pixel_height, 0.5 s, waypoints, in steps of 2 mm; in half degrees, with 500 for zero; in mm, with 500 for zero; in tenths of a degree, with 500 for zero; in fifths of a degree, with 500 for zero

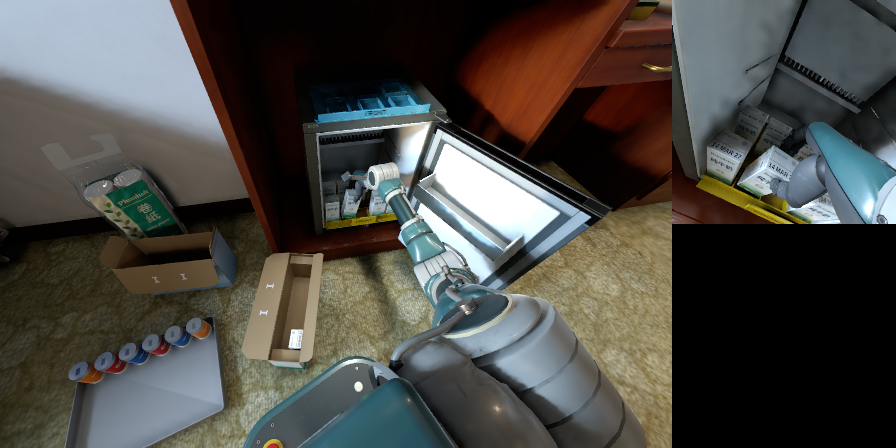R 67 639 635, -20 98 3, -15 -6 99, 33, tips 15 23 124, 23 71 125, 6 71 125, -10 42 56, -22 42 51. Base. Head -32 52. Camera 939, 0 79 61, 100 0 0

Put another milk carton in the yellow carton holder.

R349196146501500489485t504537486i498480494m499481493r500501500l501500501 E501500
